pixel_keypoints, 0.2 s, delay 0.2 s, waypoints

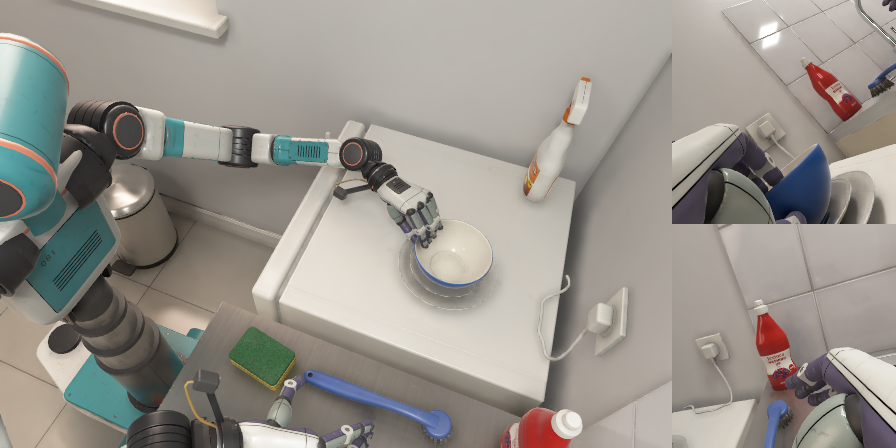R -7 245 651, 52 -22 82, 82 40 -41, 93, tips 15 -10 122, 21 103 119, 4 105 123, -13 105 119, -28 101 98. L 170 34 968, 43 87 25, -44 -4 90, 6, tips 16 -35 121, 19 -61 122, 2 -53 121, -12 -54 118, -28 -63 108. Camera 1715, 1 -58 -81

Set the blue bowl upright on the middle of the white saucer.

R438850500 L559445500579523503588525497t499501499i500498500m499498500r500497500l499496500
